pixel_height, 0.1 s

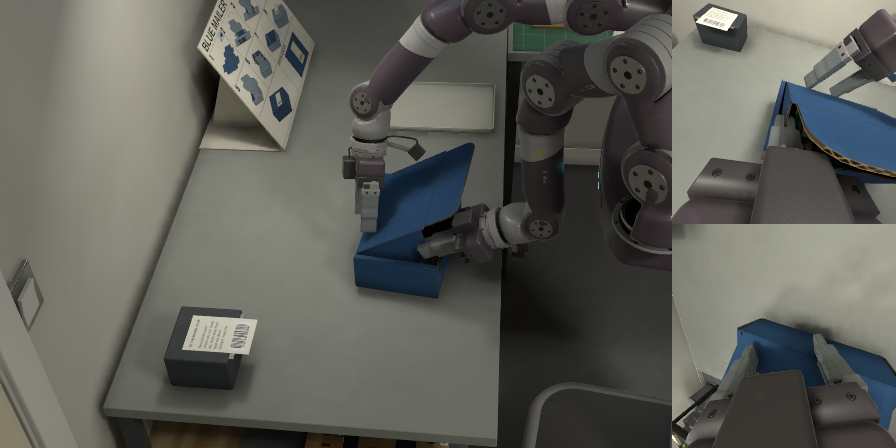R -29 1227 1321, -10 92 -37, -12 36 93, 81. L 77 1210 1214, -84 49 22, 20 -8 98, 2. Base. Camera 1321, -5 68 73, 100 7 0

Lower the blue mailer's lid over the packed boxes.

R365220084501500499499 L427252099500500499518 B500500500
